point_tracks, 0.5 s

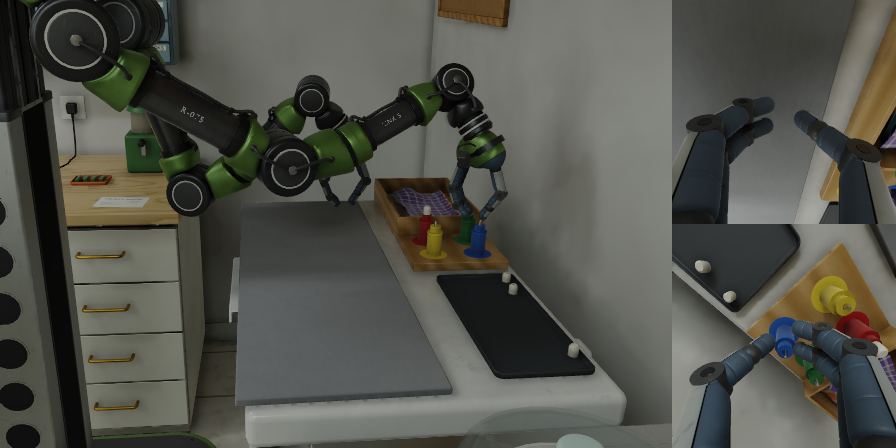R 265 -27 1254, -3 94 34, -86 -19 47, 15, tips 0 -17 146, 12 16 147, -12 15 146. L 17 -57 1445, -2 94 34, 99 -3 13, 19, tips 0 18 145, 12 -17 146, -12 -17 146. Base. Camera 513, 2 -94 -34
0: (480.3, 147.5, 1.214)
1: (482.9, 210.8, 1.246)
2: (465.1, 207.4, 1.263)
3: (0.000, -0.017, 0.146)
4: (0.012, 0.016, 0.147)
5: (-0.012, 0.015, 0.146)
10: (344.2, 143.5, 1.405)
11: (351.5, 196.9, 1.448)
12: (334.1, 197.3, 1.443)
13: (0.000, 0.018, 0.145)
14: (0.012, -0.017, 0.146)
15: (-0.012, -0.017, 0.146)
base: (0.000, 0.000, 0.000)

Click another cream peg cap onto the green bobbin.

0: (513.1, 180.4, 1.171)
1: (514.9, 245.4, 1.202)
2: (496.6, 240.8, 1.222)
3: (0.000, -0.016, 0.145)
10: (344.2, 143.5, 1.404)
11: (351.7, 196.9, 1.447)
12: (334.0, 197.3, 1.442)
